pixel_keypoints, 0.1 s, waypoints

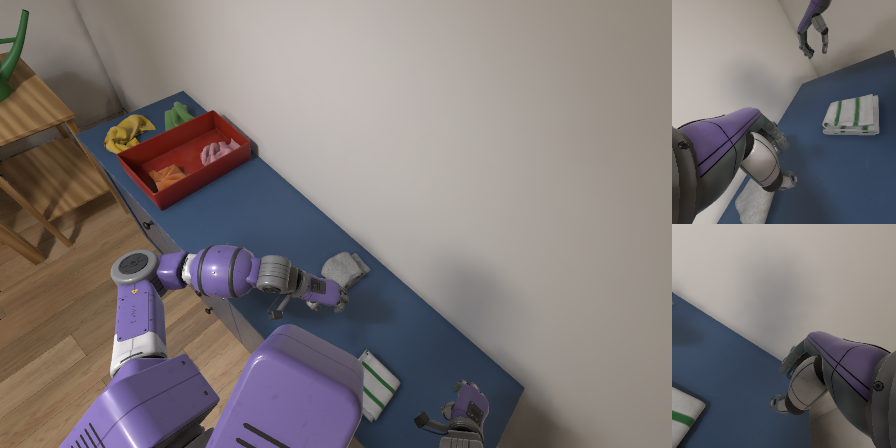R 272 412 774, -4 43 90, 71 -62 32, 34, tips 15 22 125, 21 71 125, 4 72 125, -13 72 122. L -23 223 882, 5 53 85, -100 3 3, 34, tips 15 -22 124, 21 -71 125, 4 -72 125, -12 -72 122. Base. Camera 1000, 16 -53 -83

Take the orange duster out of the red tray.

R635764501606775498622744502t500500500i500501500r500500500 L487599501478623501501622500t500500500i500500500m500500500 B500518501
